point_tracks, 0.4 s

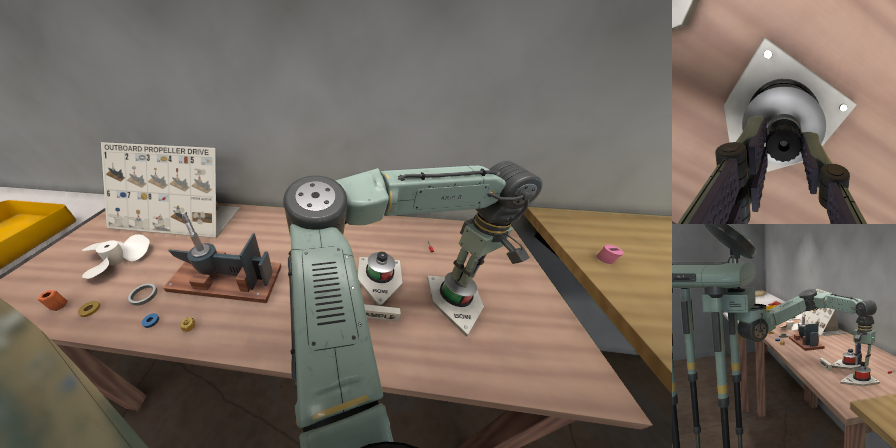R 321 122 599, 0 79 61, 89 -28 36, 27. Base. Camera 560, 0 -79 -61
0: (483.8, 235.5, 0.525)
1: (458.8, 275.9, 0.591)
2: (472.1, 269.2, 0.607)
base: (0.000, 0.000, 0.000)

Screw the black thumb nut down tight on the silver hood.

0: (482.8, 236.0, 0.526)
1: (455.6, 269.6, 0.608)
2: (473.9, 276.3, 0.591)
